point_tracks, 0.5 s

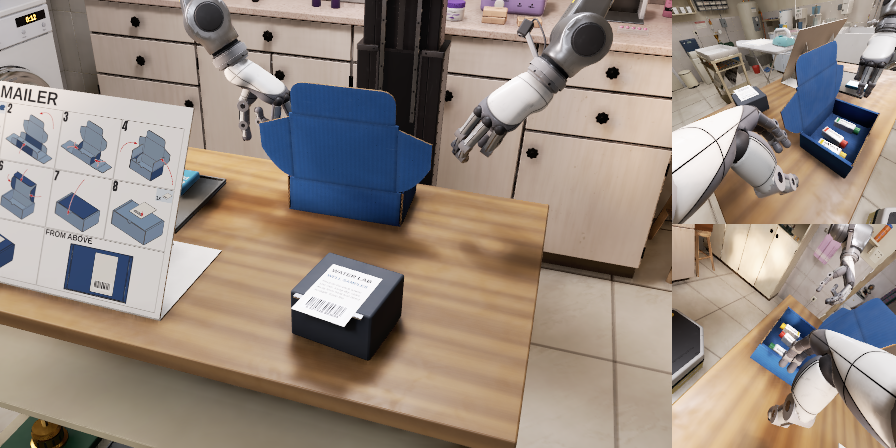R -127 -163 1259, -6 85 52, 96 20 -21, 61, tips 12 12 134, 26 89 136, 7 89 135, -11 44 69. L 229 -131 1130, -29 58 76, 71 -40 57, 41, tips 14 -22 134, 26 -79 136, 7 -80 135, -10 -44 72. Base. Camera 1410, 1 -86 -51
0: (267.6, 72.8, 1.197)
1: (246.4, 131.5, 1.267)
2: (287.3, 139.0, 1.250)
3: (0.012, 0.012, 0.134)
4: (0.026, 0.089, 0.136)
5: (0.007, 0.089, 0.135)
6: (-0.011, 0.044, 0.069)
10: (506.5, 92.3, 1.038)
11: (482.9, 138.5, 1.147)
12: (461.0, 150.8, 1.112)
13: (0.014, -0.022, 0.134)
14: (0.026, -0.079, 0.136)
15: (0.007, -0.080, 0.135)
16: (-0.010, -0.044, 0.072)
base: (0.000, 0.000, 0.000)

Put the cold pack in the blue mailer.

0: (188.1, 85.6, 1.203)
1: (170.9, 144.5, 1.274)
2: (217.7, 150.8, 1.253)
3: (0.011, 0.005, 0.134)
4: (0.026, 0.096, 0.136)
5: (0.007, 0.096, 0.135)
6: (-0.011, 0.044, 0.071)
10: (516.0, 101.4, 1.030)
11: (487.2, 146.2, 1.139)
12: (464.7, 156.6, 1.103)
15: (0.007, -0.080, 0.136)
